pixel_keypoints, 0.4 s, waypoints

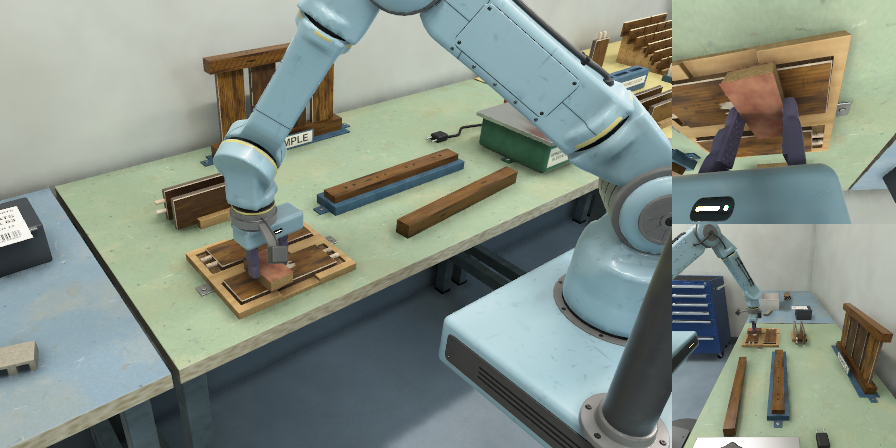R -123 69 913, -2 84 54, -77 33 -55, 41. Base. Camera 592, 2 -84 -53

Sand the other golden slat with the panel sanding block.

R455448540469537534443554541 B500500500
